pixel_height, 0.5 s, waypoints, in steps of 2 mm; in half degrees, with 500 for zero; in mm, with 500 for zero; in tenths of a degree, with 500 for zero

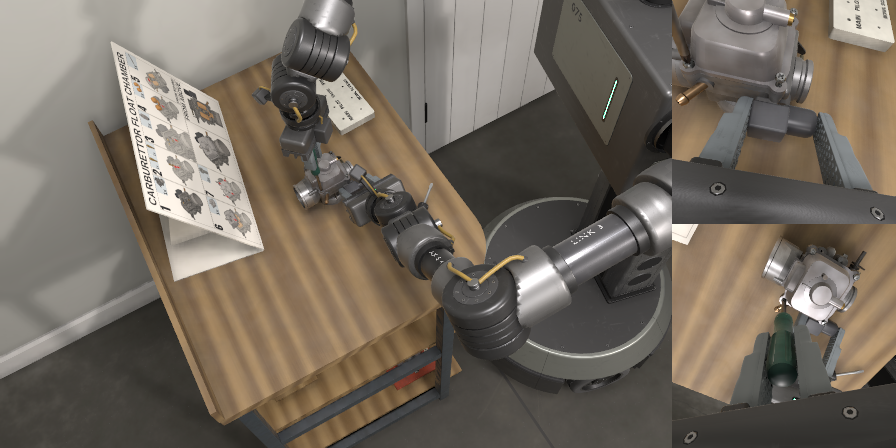R -167 1019 723, 0 100 0, 33 1 94, 18. L -97 1156 741, -41 58 71, 87 0 50, 50. Base. Camera 1989, -10 86 49, 99 12 0

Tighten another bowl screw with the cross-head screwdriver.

R313159481500483500490 L356186417500502500491 B500500500
